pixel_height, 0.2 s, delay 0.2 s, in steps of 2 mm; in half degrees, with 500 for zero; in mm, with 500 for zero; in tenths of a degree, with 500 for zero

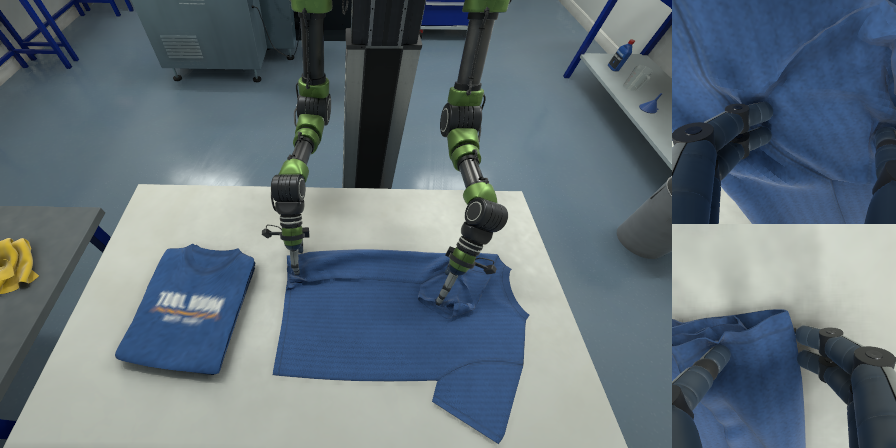R -119 857 497, 0 100 -1, -6 1 100, 56, tips 0 -55 146, 12 18 147, -12 18 147. L 334 857 420, 0 100 0, -53 0 -85, 86, tips 0 86 140, 12 -17 146, -12 -17 146. Base. Camera 1677, 0 81 58, 100 0 0

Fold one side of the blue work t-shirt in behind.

R296251409501500500501t500499500m500500500 L449275409500500500501t500500500i500500501m500499501
